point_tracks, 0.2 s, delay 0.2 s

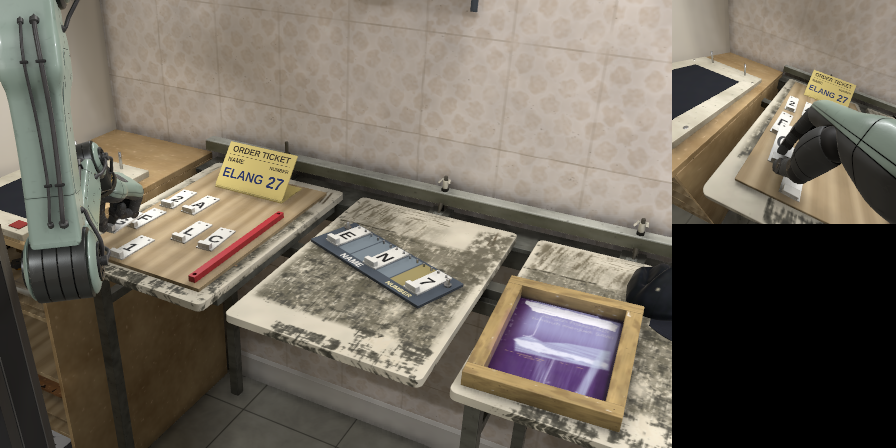R -485 -4 1575, -29 74 61, 47 -44 77, 0, tips 19 42 149, 22 69 150, 8 53 82, -13 50 72. Base. Camera 800, 1 -89 -46
0: (113.7, 177.2, 1.503)
1: (104.2, 223.0, 1.568)
2: (110.7, 218.9, 1.583)
3: (0.019, 0.042, 0.149)
4: (0.022, 0.069, 0.150)
5: (0.008, 0.053, 0.082)
6: (-0.013, 0.050, 0.072)
base: (0.000, 0.000, 0.000)

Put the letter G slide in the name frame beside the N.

0: (153.3, 168.6, 1.514)
1: (142.7, 214.0, 1.581)
2: (149.2, 210.1, 1.596)
3: (0.020, 0.048, 0.147)
4: (0.023, 0.062, 0.148)
